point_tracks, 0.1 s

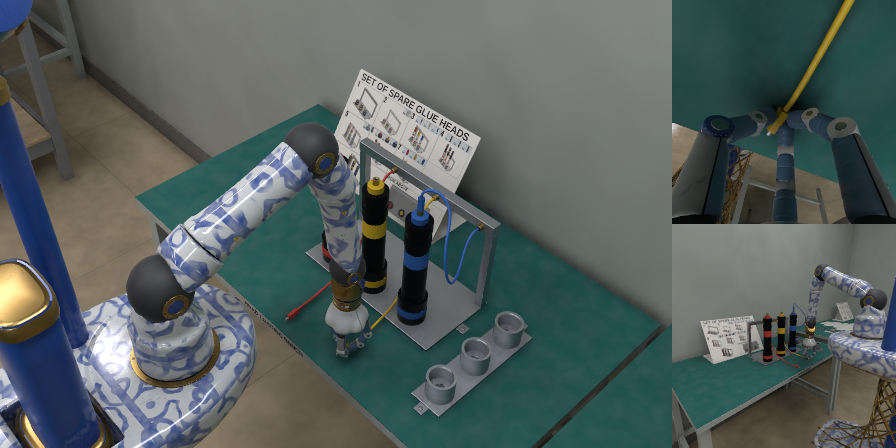R 24 273 1761, 0 74 67, 66 50 -56, 8, tips 0 -17 146, 11 6 144, -5 5 145. Base. Camera 2132, 0 -73 -68
0: (346.0, 310.2, 1.681)
1: (341.4, 342.7, 1.769)
2: (350.0, 350.3, 1.753)
3: (0.000, -0.017, 0.146)
4: (0.011, 0.006, 0.144)
5: (-0.005, 0.005, 0.145)
base: (0.000, 0.000, 0.000)

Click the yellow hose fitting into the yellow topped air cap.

0: (346.1, 310.3, 1.681)
1: (342.7, 343.9, 1.767)
2: (348.7, 349.2, 1.756)
3: (0.000, -0.013, 0.144)
4: (0.008, 0.004, 0.143)
5: (0.000, 0.000, 0.142)
